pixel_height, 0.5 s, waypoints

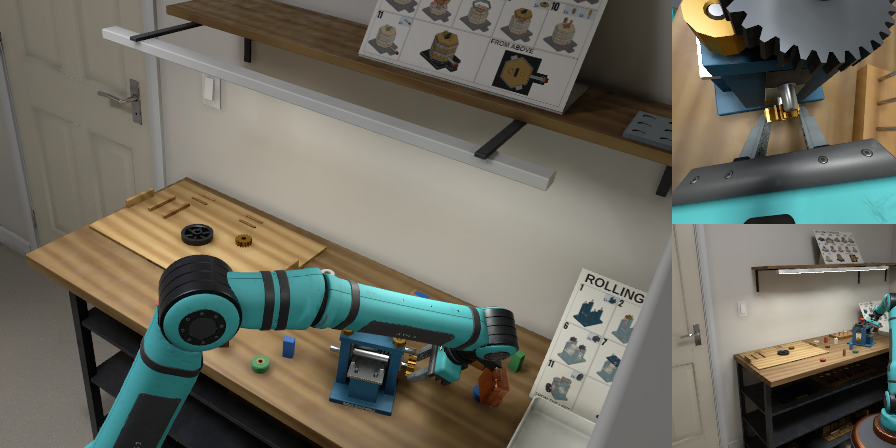R 255 951 977, -49 79 37, 22 -30 93, 40. Base. Camera 1014, 5 53 85, 100 -9 0

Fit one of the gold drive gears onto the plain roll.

R410364063500500500490 B500500500
